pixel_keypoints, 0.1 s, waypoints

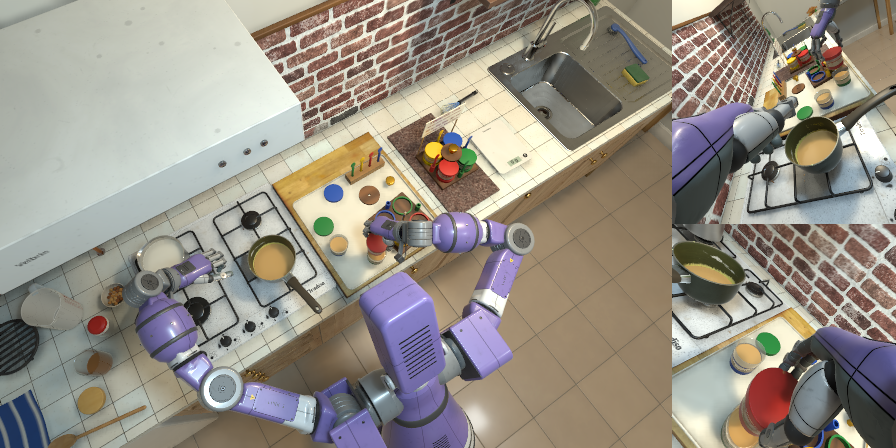R 136 53 1313, -1 41 91, -77 -59 25, 66, tips 15 5 125, 24 87 125, 5 86 125, -11 42 57. L -352 152 1143, 8 35 93, -66 72 -21, 0, tips 65 -95 80, 23 -80 105, 5 -84 111, -13 -79 106. Base. Camera 1411, 1 -40 -92

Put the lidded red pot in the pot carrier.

R562481504564518503550492504t504548488i498473496m500477494r500500500 L357564499372583499377575499t500500500i500499500m500499500r500500500 B500500500
